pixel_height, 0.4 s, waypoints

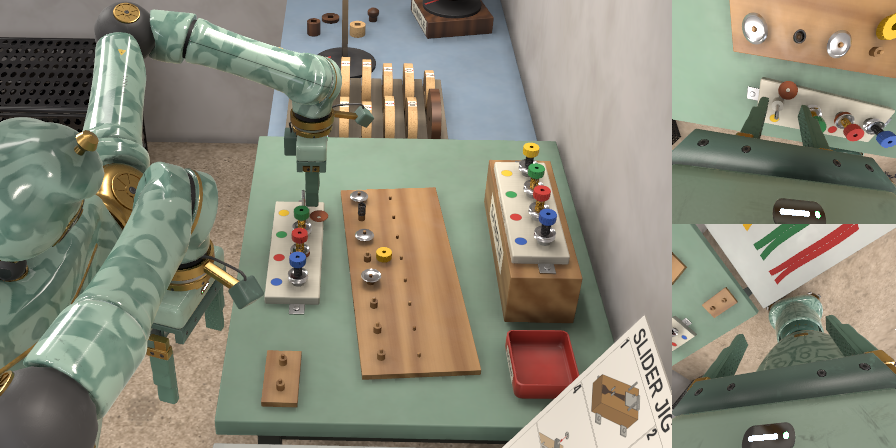R -157 784 780, 0 100 0, -32 0 -95, 110. L -33 944 1324, 0 100 0, -2 0 -100, 43. Base. Camera 1014, 0 61 79, 100 -1 0

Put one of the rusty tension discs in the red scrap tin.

R191353231 L318212026500500500500 B500500500
